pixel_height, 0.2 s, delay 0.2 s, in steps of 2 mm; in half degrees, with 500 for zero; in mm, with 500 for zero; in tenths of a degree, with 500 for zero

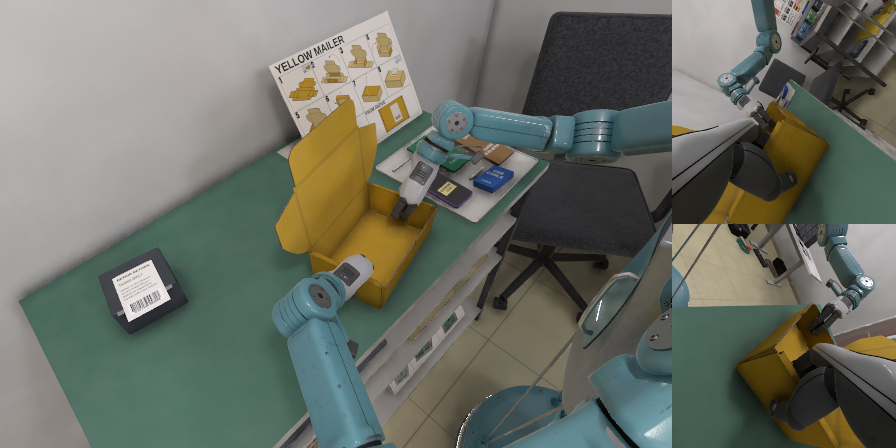R 112 637 628, -23 95 22, -53 7 -85, 8, tips 15 33 122, 21 55 123, 4 57 123. L -7 636 433, -6 92 39, -64 27 -72, 4, tips 14 -39 123, 20 -58 124, 2 -57 122. Base. Camera 1471, -4 73 68, 100 6 0

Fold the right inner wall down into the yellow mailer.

R402211415488500507492t503523492i499484495m500493499 L352284418501500500496t501479491i500513495m503513491
